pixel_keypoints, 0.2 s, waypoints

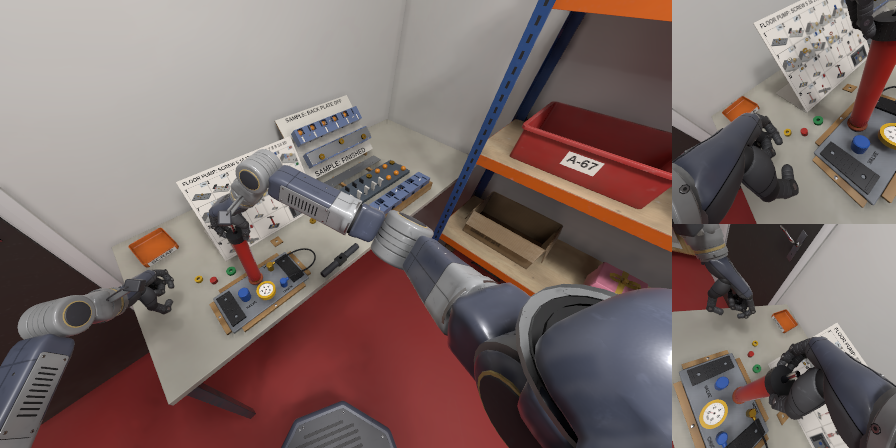R -260 25 643, 0 67 74, -96 -20 18, 39, tips 15 19 124, 24 72 125, 6 73 125, -10 42 56, -22 41 51. L -425 187 649, 32 55 77, 34 69 -63, 19, tips 17 -23 106, 17 -71 108, 6 -43 74, -10 -40 66, -21 -39 60. Base. Camera 1499, 0 -67 -74

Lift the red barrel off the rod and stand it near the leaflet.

R383461499406516502392510497t503536488i498482495m500482494r500500500l500500500 L294579500337617496338593504t500501500i500499500m500500500r500500499l500500500 B500500500
